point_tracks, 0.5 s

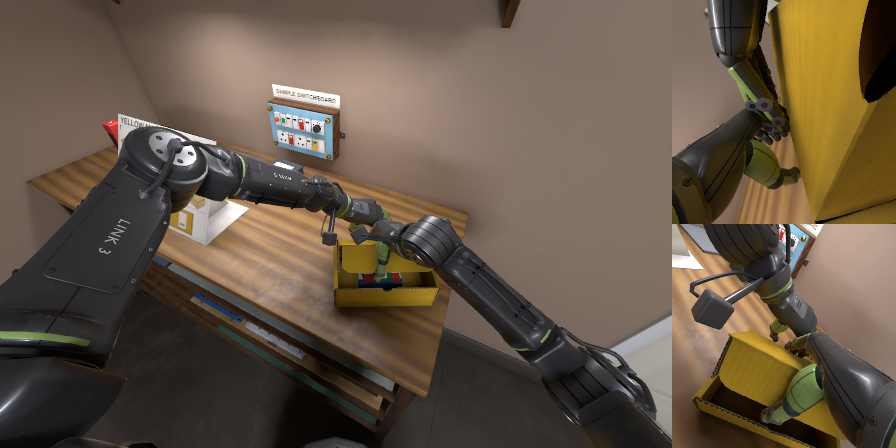R 91 74 612, -18 65 73, -1 -75 66, 96, tips 15 -10 123, 21 106 124, 5 105 125, -13 107 122, -28 104 102. L 93 28 719, 16 49 86, -98 14 11, 52, tips 15 -13 124, 20 -81 126, 4 -80 125, -12 -81 121, -27 -83 109. Base. Head 12 43. Camera 586, 0 -72 -69
0: (391.8, 221.0, 0.524)
1: (377.0, 276.9, 0.573)
2: (371.8, 235.5, 0.650)
3: (0.015, -0.010, 0.123)
4: (0.021, 0.106, 0.124)
5: (0.005, 0.105, 0.125)
6: (-0.013, 0.107, 0.122)
7: (-0.028, 0.104, 0.102)
10: (366.3, 209.9, 0.617)
11: (356.0, 235.0, 0.723)
12: (382.3, 231.5, 0.715)
13: (0.015, -0.013, 0.124)
14: (0.020, -0.081, 0.126)
15: (0.004, -0.080, 0.125)
16: (-0.012, -0.081, 0.121)
17: (-0.027, -0.083, 0.109)
base: (0.000, 0.000, 0.000)
head: (0.202, 0.758)

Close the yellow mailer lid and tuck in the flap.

0: (390.9, 216.9, 0.536)
1: (376.9, 273.4, 0.576)
2: (371.7, 239.0, 0.654)
3: (0.016, -0.007, 0.123)
4: (0.020, 0.106, 0.124)
5: (0.003, 0.103, 0.126)
6: (-0.013, 0.106, 0.122)
10: (366.8, 210.6, 0.615)
11: (356.4, 235.5, 0.722)
12: (382.8, 232.1, 0.714)
13: (0.016, -0.013, 0.125)
14: (0.021, -0.080, 0.126)
15: (0.004, -0.081, 0.125)
head: (0.203, 0.758)
